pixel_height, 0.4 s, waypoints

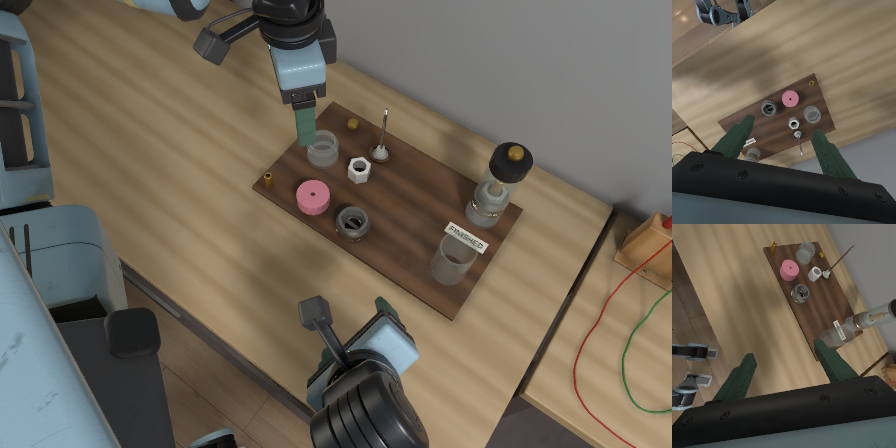R 28 584 157, 0 81 59, 70 -42 58, 80. L -44 476 409, 0 100 0, -25 0 97, 80. Base. Camera 774, 0 89 46, 100 -1 0

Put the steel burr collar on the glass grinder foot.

R367293122535544546500 L329161198500565500494 B500500500
